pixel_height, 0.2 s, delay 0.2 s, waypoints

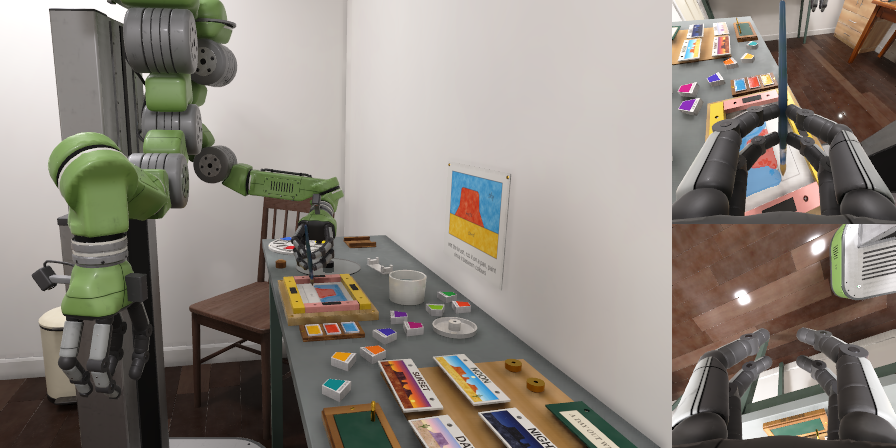R -276 317 583, 0 100 0, 16 0 99, 30, tips 18 -23 147, 18 22 146, -18 23 147, -18 -23 147. L -57 317 1128, -13 50 -86, -99 0 15, 3, tips 19 8 146, 18 -11 146, -18 -11 146, -18 9 146. Base. Camera 413, 0 20 98, 100 -1 0

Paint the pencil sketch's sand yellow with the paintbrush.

R110376096500500500499i500499499m500499499r500501499 L305260093499500500497t500474484i501538474m501535478r501465477 B500500500
